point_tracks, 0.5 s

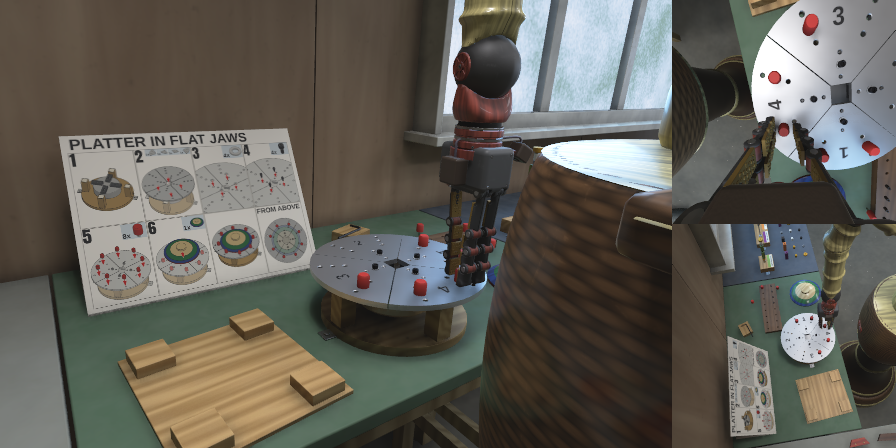R 186 62 671, -3 95 31, -45 -29 85, 28. Camera 1202, 3 -95 -32
0: (470.9, 185.7, 0.634)
1: (472.5, 271.2, 0.650)
2: (450.2, 259.2, 0.691)

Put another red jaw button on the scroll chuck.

0: (464.0, 156.2, 0.681)
1: (465.2, 236.7, 0.697)
2: (445.8, 227.2, 0.739)
